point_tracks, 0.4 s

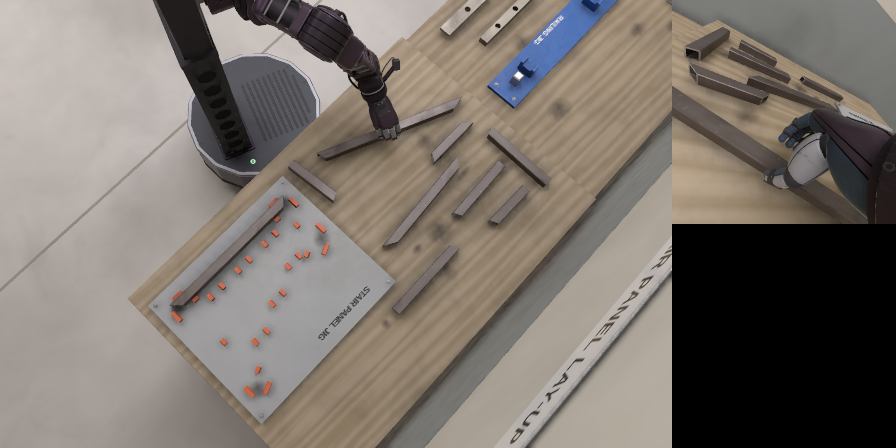R 147 -263 1561, 17 20 96, 38 89 -25, 41, tips 13 13 105, 18 66 105, 4 66 105, -10 66 102, -23 69 92. Base. Camera 2347, 0 -25 -97
0: (386.4, 106.2, 1.445)
1: (385.6, 114.2, 1.568)
2: (394.9, 133.6, 1.553)
3: (0.013, 0.013, 0.105)
4: (0.018, 0.066, 0.105)
5: (0.004, 0.066, 0.105)
6: (-0.010, 0.066, 0.102)
7: (-0.023, 0.069, 0.092)
base: (0.000, 0.000, 0.000)

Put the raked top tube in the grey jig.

0: (385.7, 110.9, 1.468)
1: (386.1, 120.8, 1.590)
2: (392.9, 135.2, 1.578)
3: (0.013, 0.021, 0.105)
4: (0.018, 0.057, 0.105)
5: (0.004, 0.058, 0.105)
6: (-0.010, 0.058, 0.102)
7: (-0.023, 0.064, 0.092)
base: (0.000, 0.000, 0.001)
